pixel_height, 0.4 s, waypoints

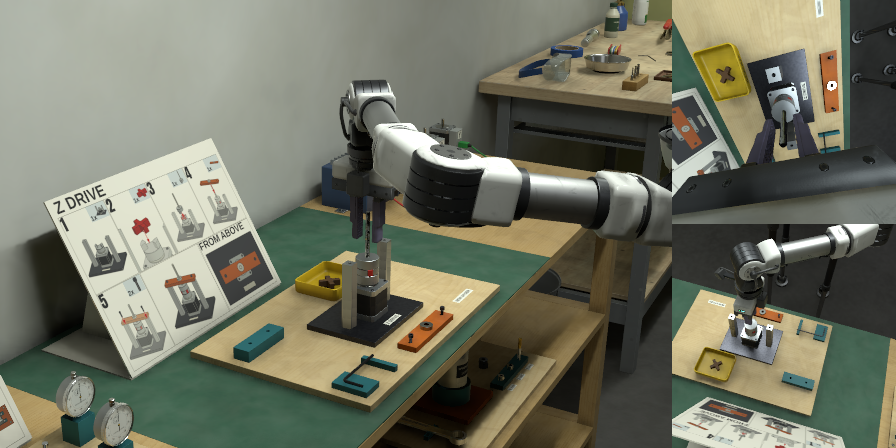R 54 589 1536, 0 100 1, 86 1 -51, 26. Base. Camera 761, 0 35 94, 100 0 0

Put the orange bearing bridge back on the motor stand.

R368198231 B500500500
